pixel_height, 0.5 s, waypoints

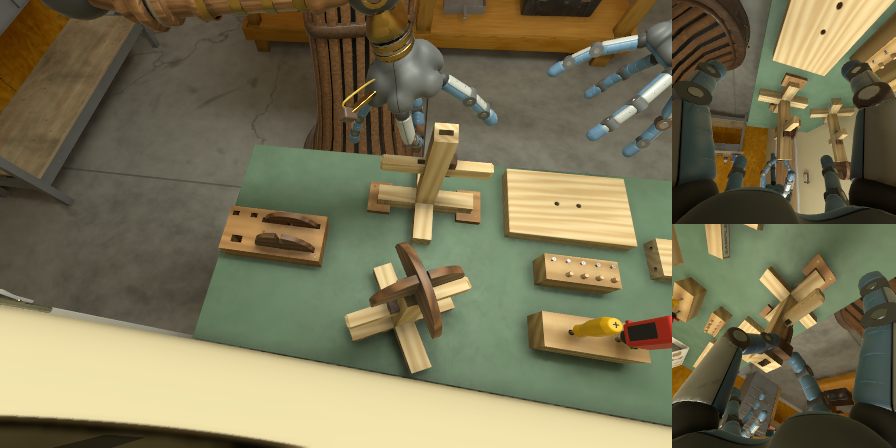R 112 508 419, 31 95 -5, 16 1 99, 24, tips 0 -22 178, 127 0 171, 0 22 178, -126 0 172. L 463 534 465, -57 82 -10, 70 41 -59, 195, tips 0 110 179, 110 0 178, 0 -110 178, -109 0 179. Base. Camera 802, -8 91 41, 100 8 0

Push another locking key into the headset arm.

R422136271500500499485t500503499i501500499m500496498r499500499 L594109268499500500500t500500500i500500500m500500500r500500500 B500500500
